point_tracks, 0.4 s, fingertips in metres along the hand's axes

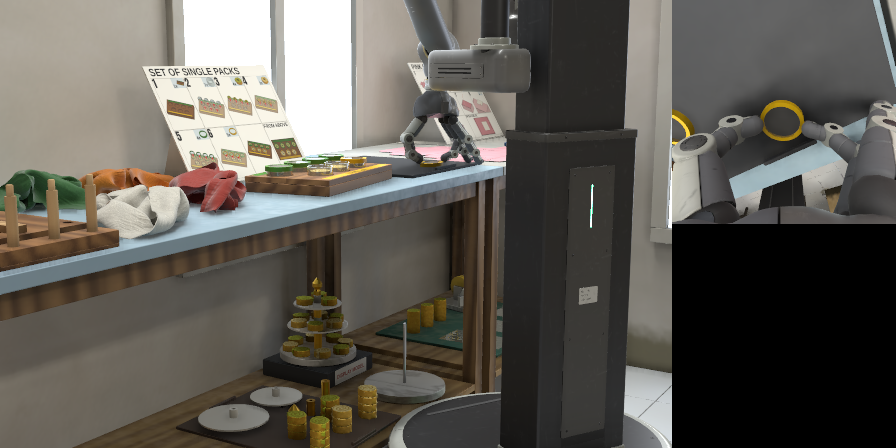R 246 -162 2421, -4 99 15, 95 -1 31, 48, tips 0 -39 163, 30 115 166, 0 33 161, -30 115 165. Base. Camera 277, -1 -99 -17
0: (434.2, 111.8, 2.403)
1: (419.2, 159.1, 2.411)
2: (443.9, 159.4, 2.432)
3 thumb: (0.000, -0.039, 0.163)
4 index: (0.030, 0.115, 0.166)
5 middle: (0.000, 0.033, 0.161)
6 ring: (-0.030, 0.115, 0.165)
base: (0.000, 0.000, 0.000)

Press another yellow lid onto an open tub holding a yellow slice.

0: (428.7, 96.1, 2.379)
1: (417.8, 144.3, 2.391)
2: (437.5, 143.9, 2.408)
3 thumb: (0.000, -0.034, 0.157)
4 index: (0.030, 0.109, 0.169)
5 middle: (0.000, 0.027, 0.159)
6 ring: (-0.030, 0.106, 0.171)
